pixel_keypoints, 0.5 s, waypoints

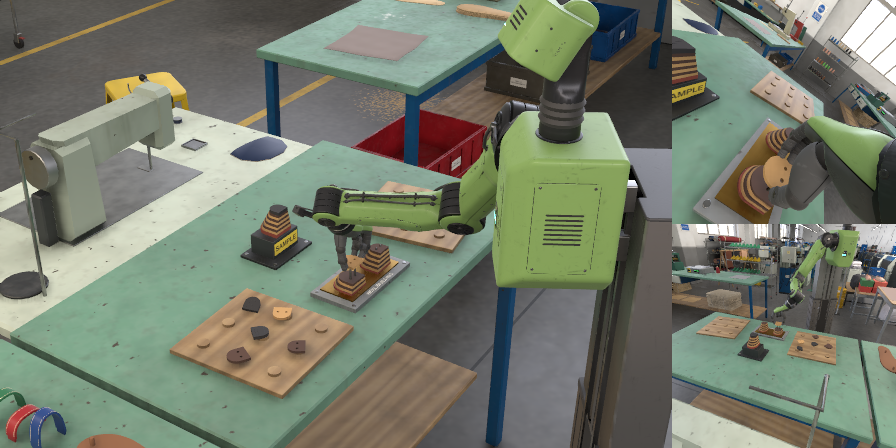R 35 79 2268, 2 86 52, 53 -45 72, 39, tips 15 18 124, 23 73 125, 5 73 125, -10 43 56. Base. Camera 1283, -1 -87 -49

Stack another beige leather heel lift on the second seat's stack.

R514485501509560503520546499t502531491i498485496m501485495r500500500
